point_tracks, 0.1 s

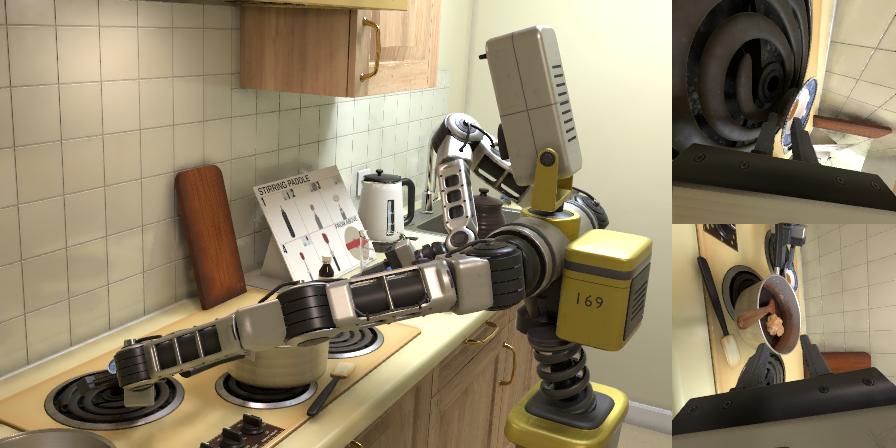R 49 128 1488, -90 40 20, -42 -90 -12, 44. L -352 279 1427, -20 27 94, -8 -96 26, 20. Base. Camera 673, 4 -97 -25
0: (419.5, 266.2, 1.464)
1: (368.3, 305.9, 1.492)
2: (353.9, 275.6, 1.484)
10: (137.7, 370.9, 1.314)
11: (140.0, 365.8, 1.432)
12: (140.3, 388.5, 1.421)
base: (0.000, 0.000, 0.000)

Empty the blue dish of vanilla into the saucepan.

10: (137.6, 370.7, 1.313)
11: (139.7, 365.7, 1.431)
12: (140.0, 388.4, 1.421)
